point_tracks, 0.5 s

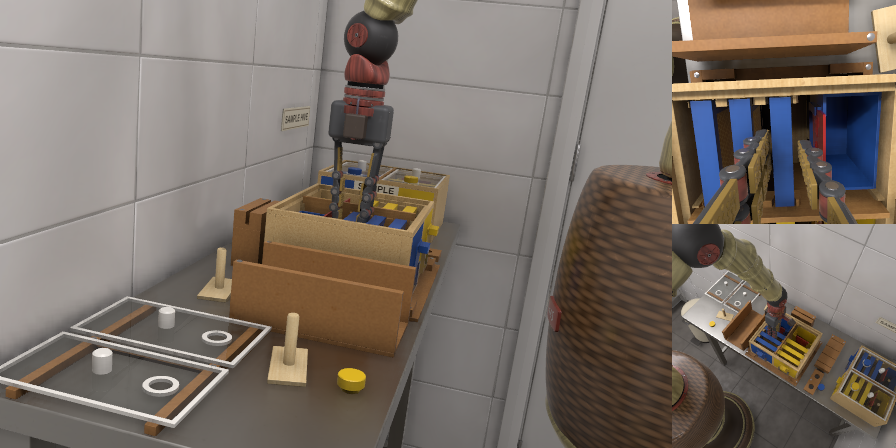R 23 -15 1050, -11 97 24, -96 -16 23, 29. Base. Camera 349, 11 -97 -24
0: (357.9, 139.8, 1.022)
1: (364.0, 216.0, 1.044)
2: (334.8, 211.2, 1.056)
base: (0.000, 0.000, 0.000)

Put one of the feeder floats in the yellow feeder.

0: (363.4, 101.0, 1.006)
1: (367.6, 179.1, 1.029)
2: (341.3, 175.0, 1.039)
